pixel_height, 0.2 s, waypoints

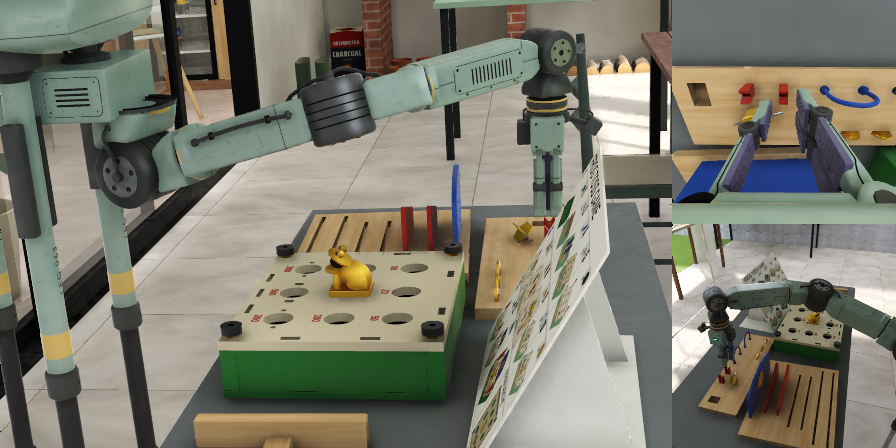R 305 517 1742, -1 100 0, -17 0 -99, 27. Base. Camera 611, -2 29 96, 100 7 0

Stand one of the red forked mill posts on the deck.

R548206086500500499500 B500500500
